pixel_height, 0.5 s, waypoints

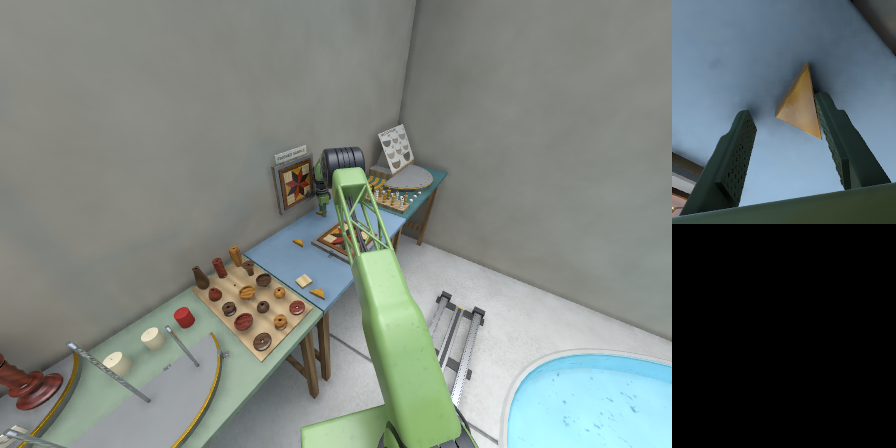R -76 707 1091, 0 100 0, -30 0 95, 54. Base. Head -12 36. Camera 721, 0 58 81, 100 0 0

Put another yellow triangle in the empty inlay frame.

R322213011500501500470 B500500500 E501500
